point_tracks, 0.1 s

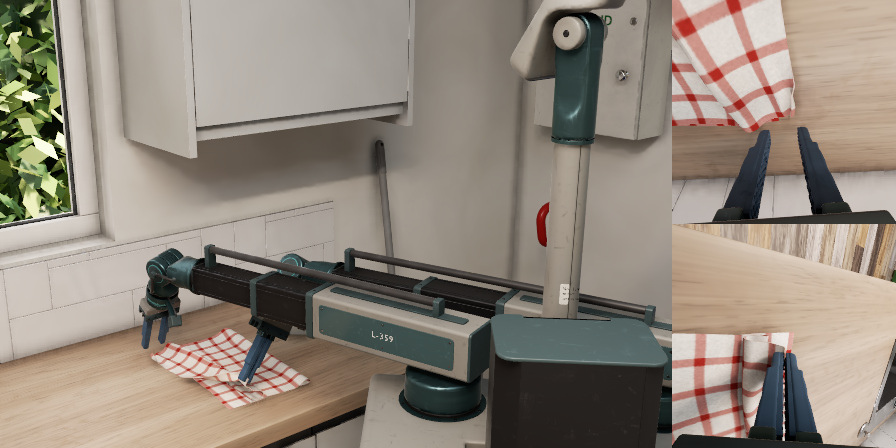R -185 313 1705, -43 90 -9, -66 -39 -65, 2. L -420 268 1908, -25 74 62, -79 21 -57, 30. Camera 1742, 0 -96 -28
0: (270.9, 322.0, 1.716)
1: (248.9, 376.3, 1.712)
2: (241.2, 373.4, 1.698)
10: (159.0, 304.0, 1.833)
11: (142.7, 342.6, 1.894)
12: (162.6, 336.3, 1.922)

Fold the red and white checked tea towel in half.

0: (270.7, 322.1, 1.716)
1: (248.5, 376.3, 1.712)
2: (241.4, 373.7, 1.699)
10: (161.6, 304.2, 1.833)
11: (143.8, 343.1, 1.891)
12: (163.8, 337.4, 1.920)
